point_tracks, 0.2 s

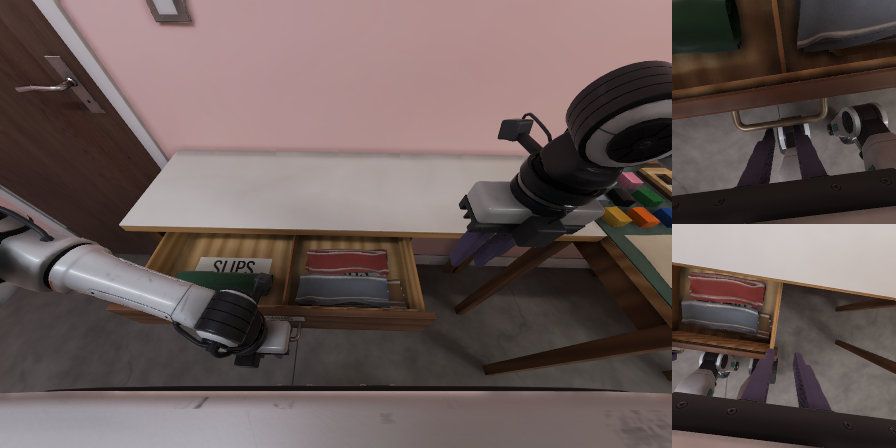R 232 59 393, 0 56 83, 100 2 -1, 30. L -148 290 509, 0 62 78, 100 2 -2, 30. Base. Head 0 52. Camera 1275, 0 -61 -79
0: (512.2, 217.1, 0.293)
1: (452.8, 256.4, 0.393)
2: (481.7, 257.0, 0.392)
10: (255.4, 338.9, 0.416)
11: (280.8, 350.9, 0.509)
12: (259.0, 350.2, 0.510)
base: (0.000, 0.000, 0.000)
head: (0.000, 0.909)

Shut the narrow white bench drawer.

0: (512.0, 217.1, 0.293)
1: (452.7, 256.4, 0.393)
2: (481.6, 257.1, 0.393)
10: (255.9, 336.2, 0.419)
11: (281.1, 348.9, 0.512)
12: (259.4, 348.2, 0.512)
